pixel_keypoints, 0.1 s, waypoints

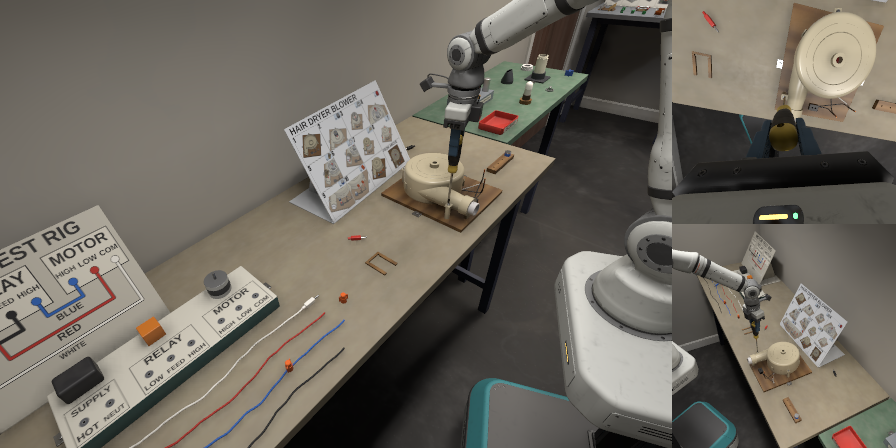R 294 -189 912, 8 76 65, 47 -60 64, 32. Base. Camera 701, -8 -76 -64

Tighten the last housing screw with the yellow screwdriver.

R625312498620389499617378497 B500500499
